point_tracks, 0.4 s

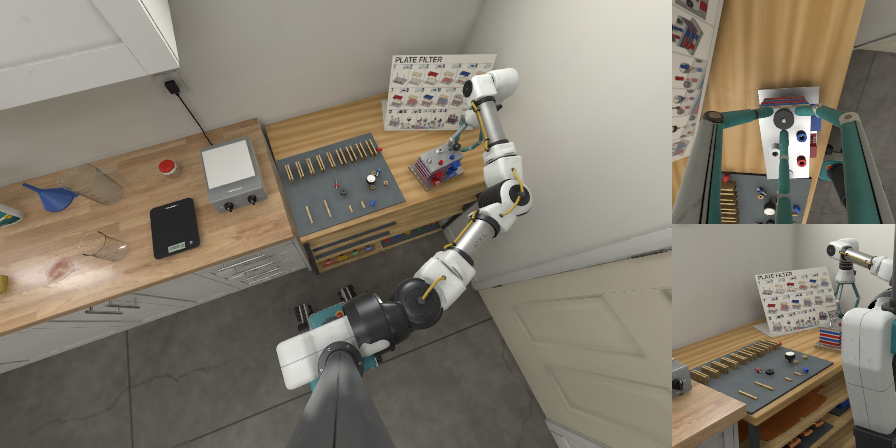R 496 -319 1033, 1 35 94, -9 93 -35, 38, tips 0 -25 199, 22 13 200, -22 13 199. Base. Camera 973, -1 -36 -93
0: (470.5, 124.1, 0.921)
1: (455.5, 139.4, 1.043)
2: (456.6, 151.1, 1.023)
3: (0.000, -0.025, 0.199)
4: (0.022, 0.013, 0.200)
5: (-0.022, 0.013, 0.199)
base: (0.000, 0.000, 0.000)

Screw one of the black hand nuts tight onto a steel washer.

0: (470.5, 124.1, 0.921)
1: (457.1, 140.9, 1.041)
2: (454.9, 149.6, 1.025)
3: (0.000, -0.018, 0.200)
4: (0.016, 0.009, 0.200)
5: (-0.017, 0.010, 0.199)
